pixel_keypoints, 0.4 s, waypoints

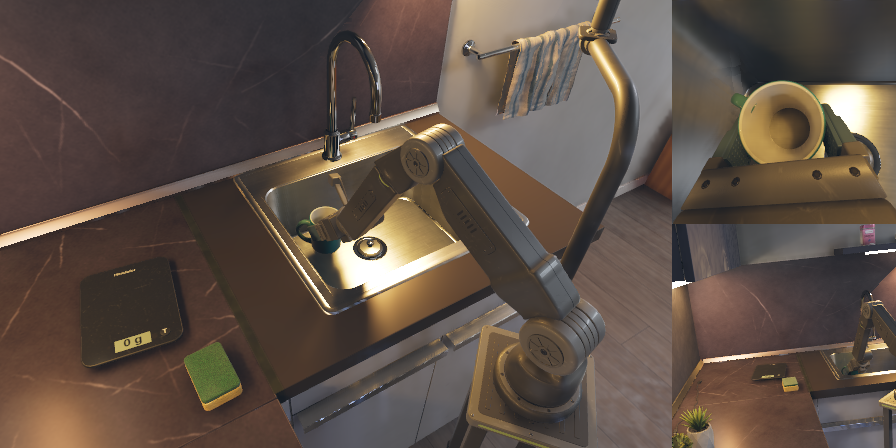R -21 3 1188, -49 11 86, 76 -43 49, 78. Camera 899, 0 -74 -67

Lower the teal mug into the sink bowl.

R516500511477519512503497508
